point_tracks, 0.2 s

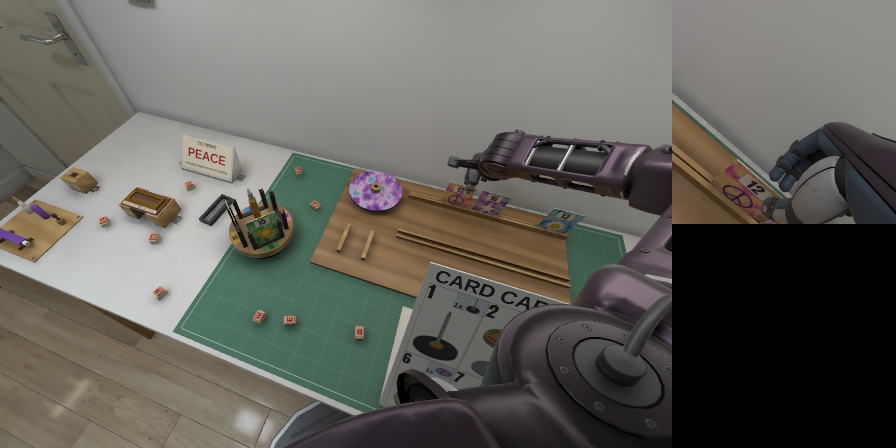R 315 -91 714, 1 59 81, 35 -76 55, 13, tips 13 26 105, 20 52 105, 6 51 106, -8 34 55, -18 33 50. Base. Head -26 54. Camera 1428, 0 -59 -81
0: (489.4, 143.7, 0.617)
1: (468.0, 189.3, 0.705)
2: (469.5, 179.6, 0.723)
3: (0.013, 0.026, 0.105)
4: (0.020, 0.052, 0.105)
5: (0.006, 0.051, 0.106)
6: (-0.008, 0.034, 0.055)
7: (-0.018, 0.033, 0.050)
base: (0.000, 0.000, 0.000)
head: (-0.451, 0.940)

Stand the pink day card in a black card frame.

0: (486.3, 149.2, 0.629)
1: (465.9, 191.8, 0.720)
2: (467.0, 185.0, 0.733)
3: (0.013, 0.031, 0.105)
4: (0.020, 0.047, 0.105)
5: (0.006, 0.045, 0.106)
head: (-0.449, 0.939)
